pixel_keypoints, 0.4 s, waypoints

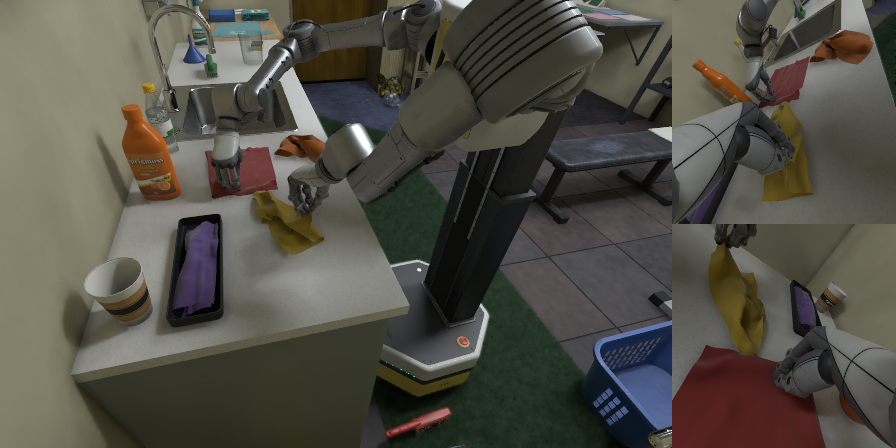R -286 -111 983, -3 76 65, -8 65 -76, 0, tips 18 49 134, 26 56 136, 6 53 134, -11 51 132. L -57 -38 816, -4 74 67, 79 44 -44, 0, tips 19 -53 131, 26 -60 136, 6 -59 136, -12 -53 131. Base. Camera 1505, 3 -75 -66

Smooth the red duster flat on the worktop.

R393388507401440507399446507t501515494i497491495m500498499r500500500 L483416501485483501479478501t500493497i498512495m500507497 B500500500
